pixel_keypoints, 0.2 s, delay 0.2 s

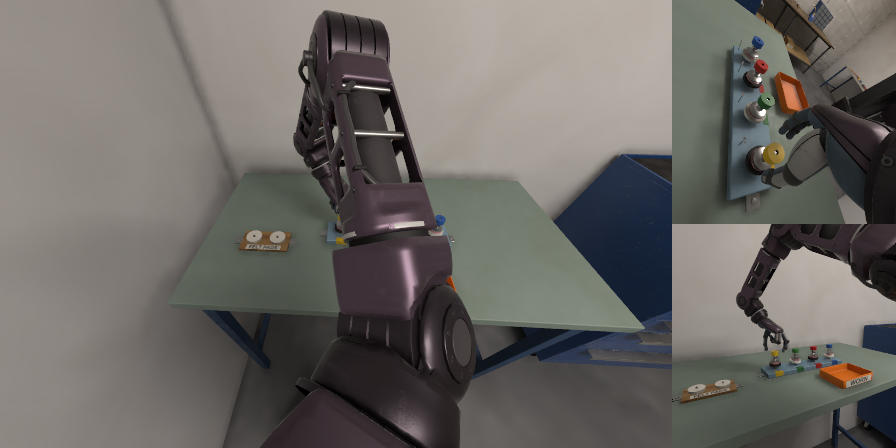R 19 -34 620, 0 69 72, 75 47 -46, 53, tips 13 6 105, 20 71 105, 5 73 105, -8 34 56, -18 33 50. Base. Head -61 46. Camera 1370, 0 -69 -72

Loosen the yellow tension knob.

R507432516499479505512491522t500509500i500491500m500489500r500501500l500500500 B500500500
